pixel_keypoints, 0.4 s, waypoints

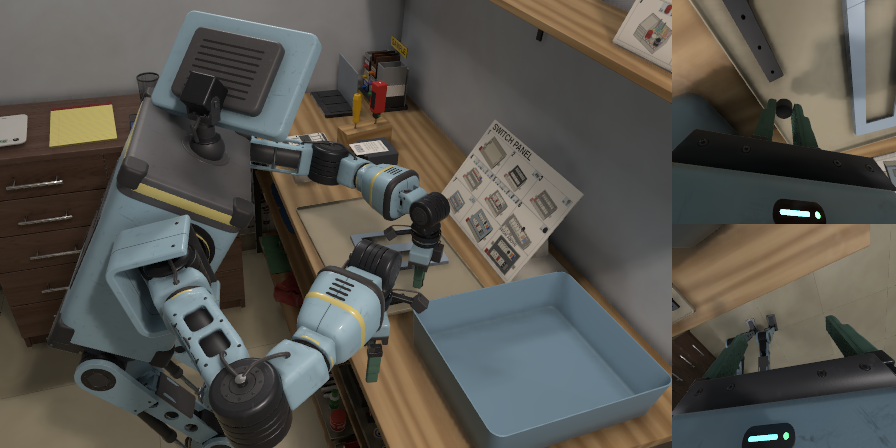R 56 235 1098, -4 81 59, 13 59 -80, 110. L 206 138 1464, -3 81 59, 35 -54 77, 22. Base. Camera 1027, 4 -81 -59

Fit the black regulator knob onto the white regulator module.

R534617500 L582477523576530516576538528
